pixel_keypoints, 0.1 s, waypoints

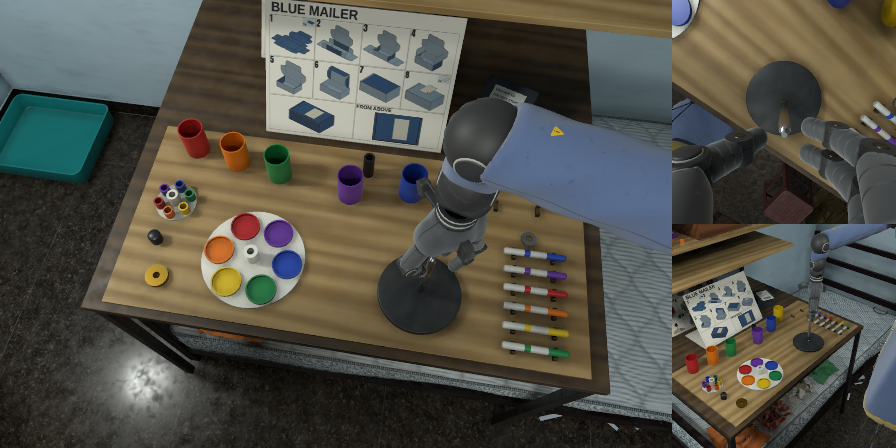R 171 65 873, 2 44 90, 91 -37 16, 34, tips 0 -29 177, 15 27 178, -15 28 178. Base. Camera 1797, -1 -44 -90

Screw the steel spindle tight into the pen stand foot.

R610516518584569516610551516t500500500i500500500m500500500 B500500500
